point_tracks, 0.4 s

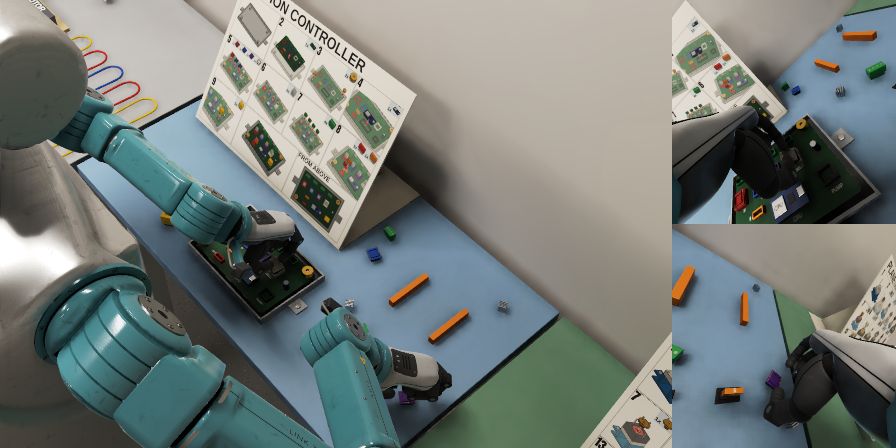R 105 252 1207, 1 62 78, 100 -6 3, 23, tips 16 21 106, 17 73 107, 6 43 75. L -97 64 1344, 1 64 77, -75 51 -41, 4, tips 17 -32 107, 19 -57 109, 6 -45 63. Base. Camera 1917, 1 -63 -78
0: (411.7, 355.1, 1.113)
1: (392.4, 396.8, 1.207)
2: (421.4, 394.9, 1.208)
3: (0.016, 0.021, 0.106)
4: (0.017, 0.073, 0.107)
5: (0.006, 0.043, 0.075)
10: (270.0, 214.8, 1.252)
11: (269.5, 266.5, 1.339)
12: (281.3, 258.5, 1.349)
13: (0.017, -0.032, 0.107)
14: (0.019, -0.057, 0.109)
15: (0.006, -0.045, 0.063)
base: (0.000, 0.000, 0.000)

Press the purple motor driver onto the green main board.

0: (412.2, 354.9, 1.114)
1: (392.8, 396.6, 1.207)
2: (421.8, 394.8, 1.208)
3: (0.016, 0.020, 0.106)
4: (0.016, 0.073, 0.107)
10: (271.2, 216.0, 1.254)
11: (271.7, 266.5, 1.343)
12: (281.3, 259.9, 1.351)
13: (0.017, -0.039, 0.102)
14: (0.020, -0.050, 0.105)
